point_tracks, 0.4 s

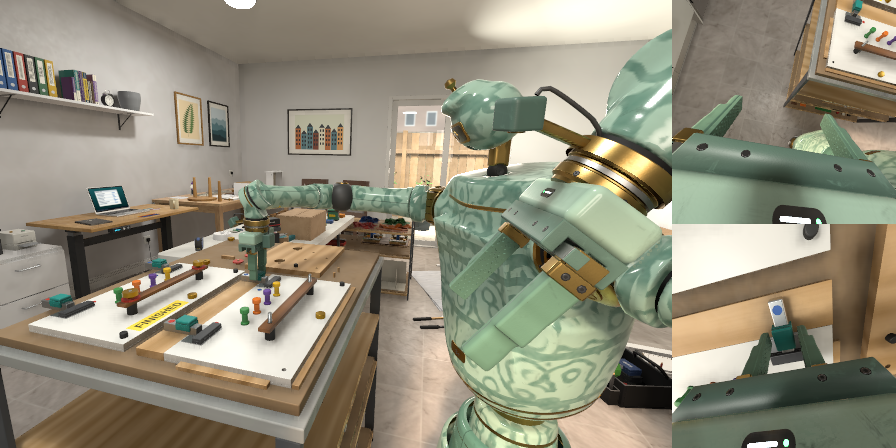R -215 134 900, -2 98 20, 27 -18 95, 37. L 115 72 275, -58 75 30, 26 -18 95, 110. Base. Camera 376, 2 -98 -20
0: (255.9, 229.1, 0.876)
1: (251.6, 275.2, 0.873)
2: (261.9, 268.5, 0.927)
10: (588.3, 197.7, 0.240)
11: (463.1, 281.7, 0.337)
12: (486.3, 350.8, 0.214)
base: (0.000, 0.000, 0.000)

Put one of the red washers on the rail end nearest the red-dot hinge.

0: (259.2, 214.8, 0.885)
1: (254.0, 261.2, 0.874)
2: (265.9, 253.8, 0.943)
10: (588.3, 197.8, 0.240)
11: (463.1, 281.8, 0.337)
12: (486.3, 350.9, 0.214)
base: (0.000, 0.000, -0.001)
